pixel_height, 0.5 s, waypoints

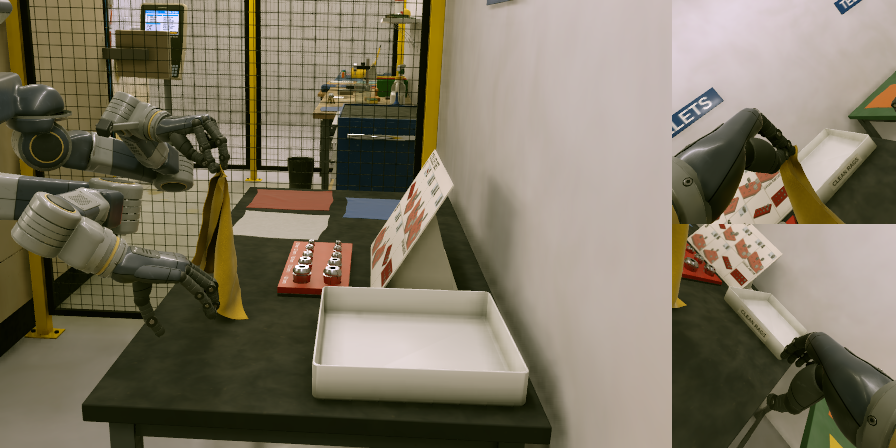R -216 418 958, 30 95 12, 88 -32 34, 60, tips 15 9 124, 21 84 126, 4 85 125, -12 85 122, -28 87 109. L -213 247 1251, 62 73 -29, -65 68 34, 0, tips 13 -46 122, 23 -43 123, 5 -54 126, -10 -43 56, -22 -42 51. Base. Camera 554, 1 27 96, 100 -2 0

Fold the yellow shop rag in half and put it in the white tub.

R176314140501498498501t500499500i500500500m500501500r500500500l500500500 L216159317495493497500t507469482i495513493m499521487r500500500l500500500 B500500500
